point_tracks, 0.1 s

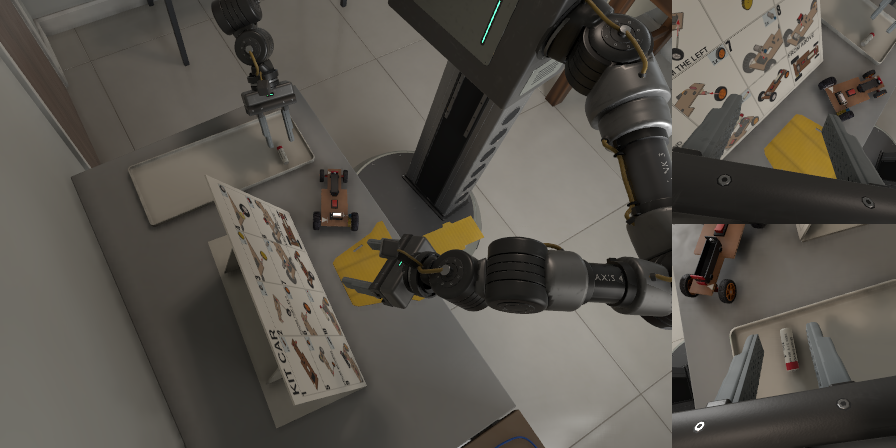R -129 -197 1152, 22 88 42, -92 33 -22, 40. L 46 68 855, -64 -6 77, 54 -75 39, 74. Base. Camera 1032, 6 -43 -90
0: (265.0, 86.4, 1.101)
1: (291.3, 134.3, 1.158)
2: (266.9, 141.8, 1.145)
10: (415.0, 271.6, 0.763)
11: (375.6, 241.7, 0.873)
12: (347.6, 284.2, 0.837)
base: (0.000, 0.000, 0.000)

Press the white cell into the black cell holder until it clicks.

0: (265.3, 86.6, 1.101)
1: (291.6, 134.5, 1.158)
2: (267.1, 142.0, 1.145)
10: (415.2, 271.9, 0.763)
11: (375.8, 241.9, 0.873)
12: (347.8, 284.4, 0.837)
